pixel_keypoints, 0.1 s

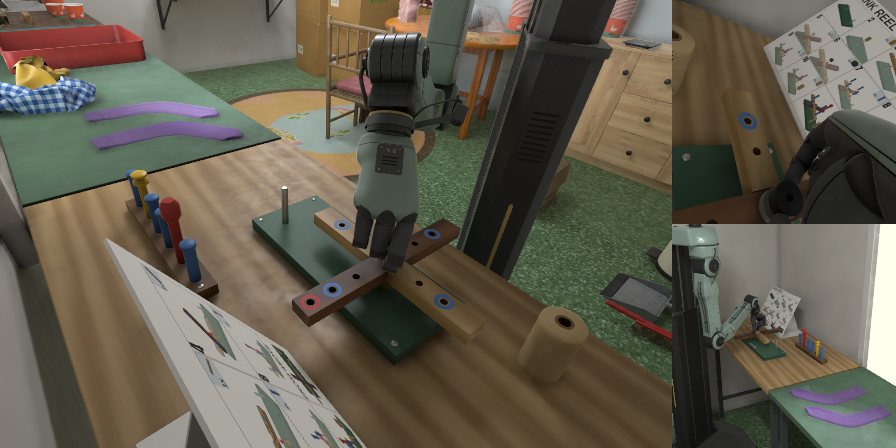R 71 42 559, -8 79 60, -10 60 -80, 17, tips 22 31 129, 24 82 130, 8 53 84, -14 50 75. Base. Camera 448, 5 -81 -59

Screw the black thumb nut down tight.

R563435500548530497548552503t486501500i512497500m500500500r500500500 B500500500
